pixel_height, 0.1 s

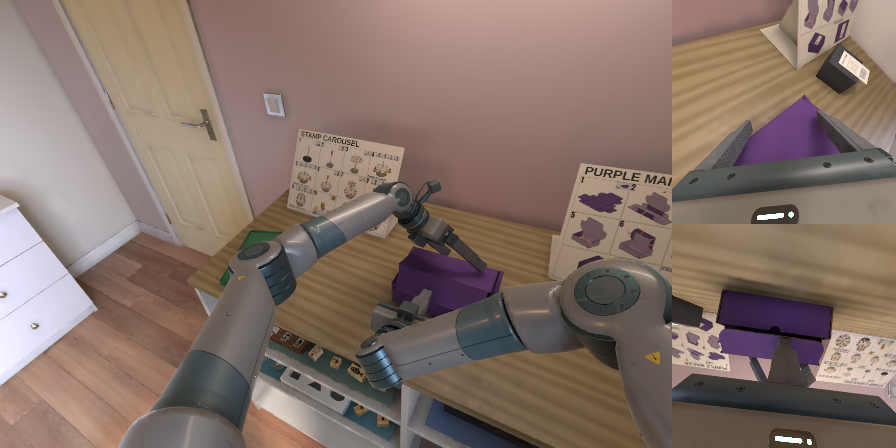R 139 655 536, 46 38 81, -87 0 49, 0. L 251 660 654, 67 74 -5, 39 -40 -83, 121. Base. Camera 755, -6 62 78, 99 10 0

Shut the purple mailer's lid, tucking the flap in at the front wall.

R428293088503500498501 L460258093499500500499 B500500500
